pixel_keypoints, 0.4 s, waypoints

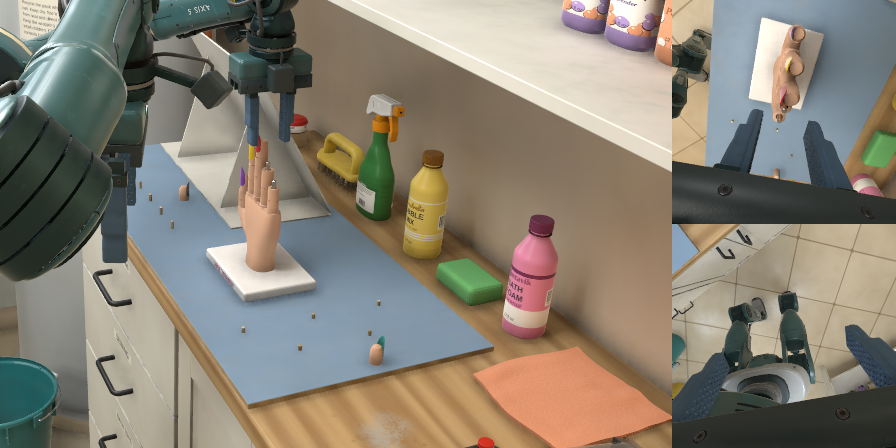R -197 -5 888, -7 90 42, 12 43 -89, 110. L -98 -130 1418, -6 90 43, 88 -16 44, 40. Base. Camera 735, 7 -90 -42

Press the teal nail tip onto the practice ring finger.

R283304500291450500280540500 L494364441506481444469491441 B500500500
